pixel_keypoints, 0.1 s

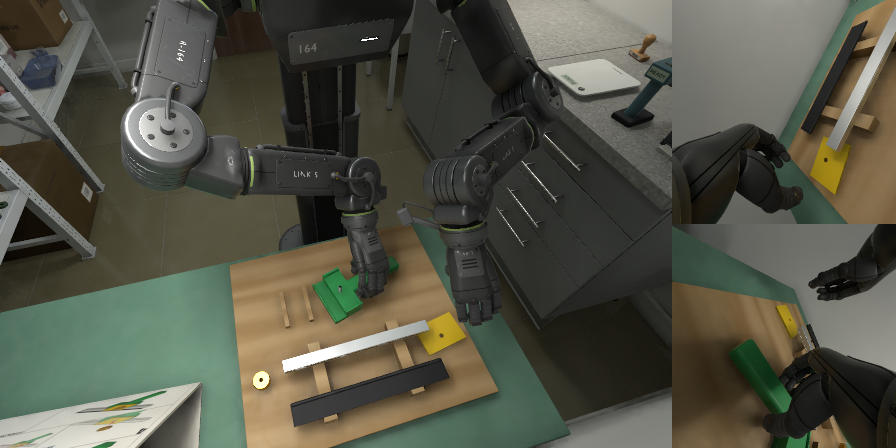R 53 106 656, -24 71 66, 55 66 -51, 39, tips 12 13 105, 17 65 106, 4 65 105, -11 65 102, -23 67 92. L 201 125 544, 27 59 76, -1 -79 62, 32, tips 12 -17 104, 18 -62 105, 3 -62 105, -10 -62 102, -23 -64 92. Base. Camera 613, -2 -61 -79

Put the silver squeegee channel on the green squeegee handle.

R549510489519561489536592493t500501500i500500500m500500500r500500500l500500500 L625559500620591503628640497t500500500i500500500m500500500r500500500l500500500
